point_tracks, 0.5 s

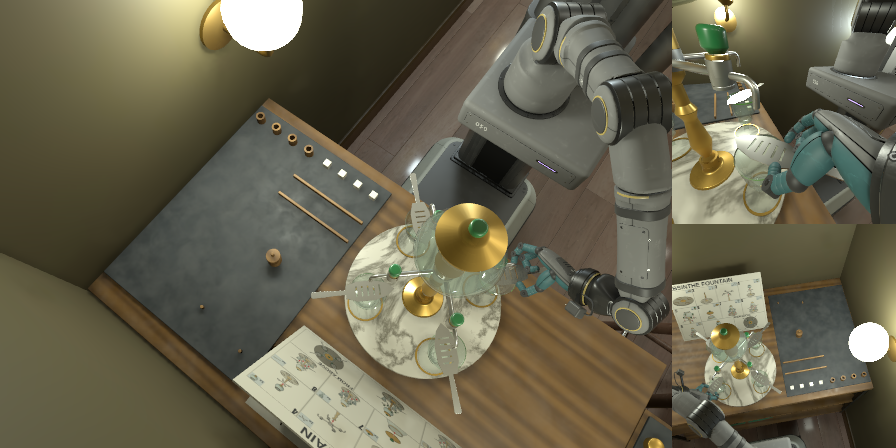R 336 93 917, -63 32 70, -10 -94 33, 21, tips 14 15 91, 14 60 92, 5 37 57. Base. Camera 1044, 0 -34 -94
0: (574.2, 254.7, 0.833)
1: (514.5, 282.6, 0.910)
2: (509.6, 261.5, 0.924)
3: (0.014, 0.015, 0.091)
4: (0.014, 0.060, 0.092)
5: (0.005, 0.037, 0.057)
base: (0.000, 0.000, 0.000)

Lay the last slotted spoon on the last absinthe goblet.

0: (567.3, 256.8, 0.839)
1: (508.5, 284.3, 0.917)
2: (503.8, 262.2, 0.931)
3: (0.014, 0.013, 0.091)
4: (0.014, 0.061, 0.092)
